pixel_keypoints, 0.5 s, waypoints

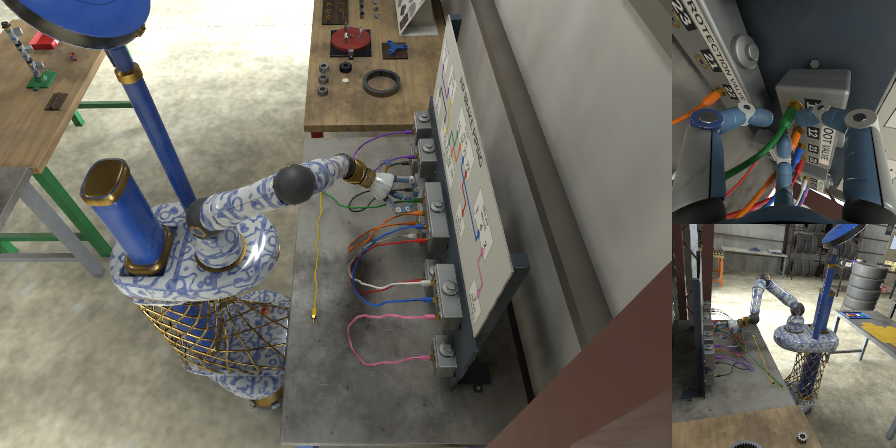R 241 -72 1403, 89 41 20, 18 8 -98, 28, tips 0 -22 133, 19 11 133, -19 11 132. Base. Camera 1305, -3 -59 -81

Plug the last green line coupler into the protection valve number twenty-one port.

R530429490562453487565453493t500501500i500500500m500500500 B500500500
